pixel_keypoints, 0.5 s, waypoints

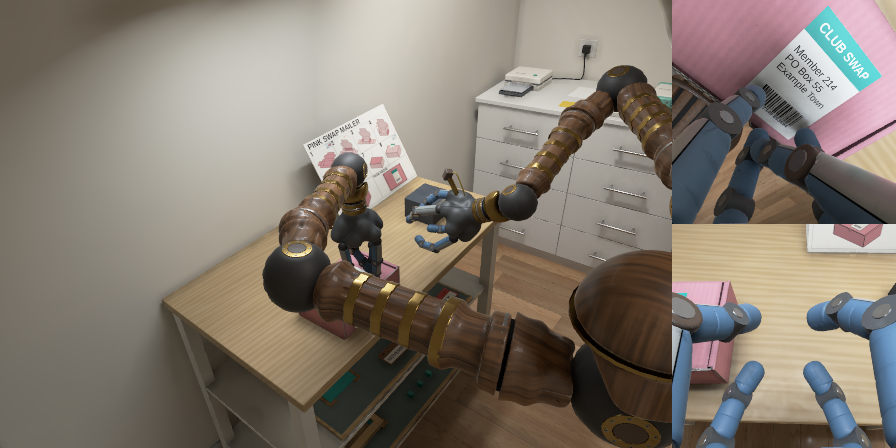R 229 -1 1292, -61 17 77, 78 29 55, 60, tips 0 -40 178, 40 0 179, 0 40 178, -40 0 179. L 68 119 1241, 13 85 51, -76 -24 61, 0, tips 0 -26 162, 32 -5 189, -1 -36 190, -32 -3 189. Base. Camera 1683, -10 -84 -54

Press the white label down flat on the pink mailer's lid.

R621486499573491497596505501t500500500i500500500m500500500r500500500 L500507428503567433510571435t500496497i500499500m500503499r501500500 B500500500
